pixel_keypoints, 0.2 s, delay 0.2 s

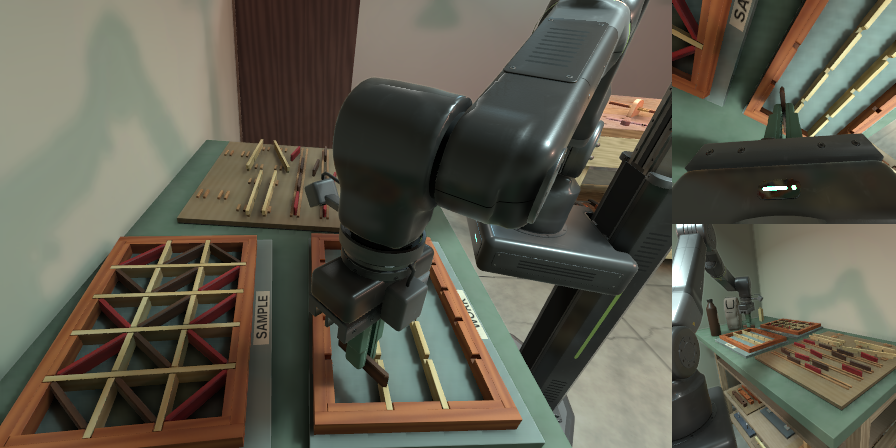R 26 131 369, -8 84 53, 74 -31 60, 5. Camera 368, 8 -84 -53

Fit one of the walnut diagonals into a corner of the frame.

R540555492517700498530684491
